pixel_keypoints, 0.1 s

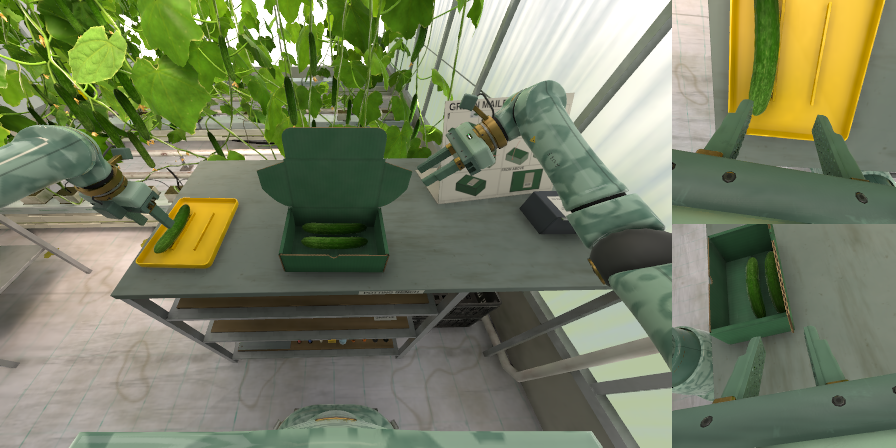R 210 -117 522, -72 45 53, 2 -75 66, 40. L -434 -7 535, 1 52 85, 99 10 -8, 60. Base. Head 0 49. Camera 513, 0 -66 -75

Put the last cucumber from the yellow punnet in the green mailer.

R643374500 L261447509323496513290494503 B500500500
